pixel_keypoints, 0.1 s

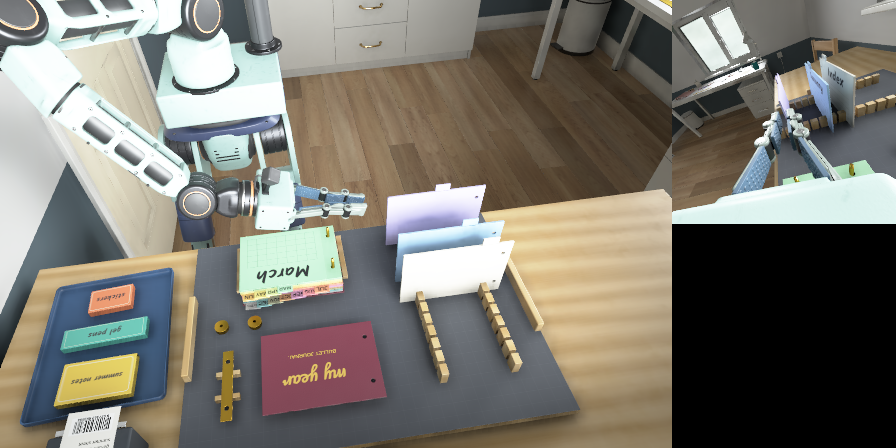R 34 -37 862, 96 4 26, 14 76 -63, 11. Base. Camera 745, -5 -69 -72

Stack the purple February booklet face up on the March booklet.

R470464518530463516532479514
